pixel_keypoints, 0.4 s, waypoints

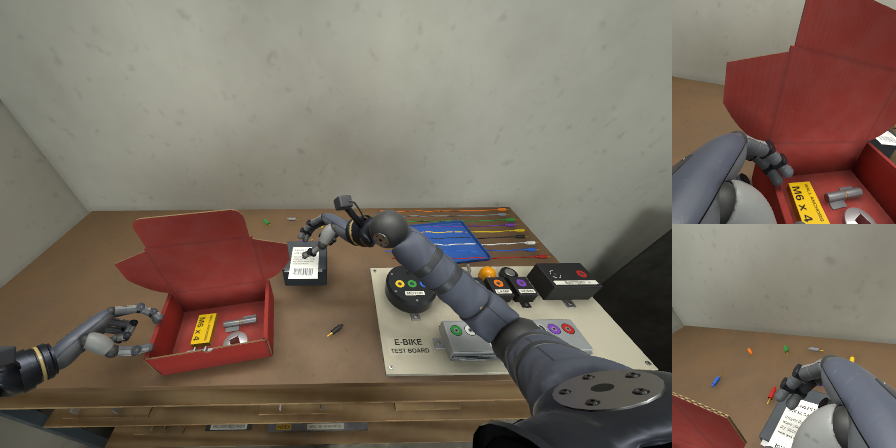R -73 50 619, -75 59 32, -18 -63 75, 44, tips 15 17 124, 24 76 125, 6 76 125, -10 40 66, -21 39 60. L -383 223 529, 77 33 55, 18 71 -68, 43, tips 15 -17 124, 23 -76 125, 8 -75 125, -10 -40 67, -22 -39 59. Base. Head -22 40. Camera 1428, 0 -77 -64

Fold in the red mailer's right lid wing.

R485480550452538546451509550t500500500i500499500m500501500r500500499l500500500 L242654515312690509323640517t500500500i500500500m498499501r500500499l500500500 B500500500
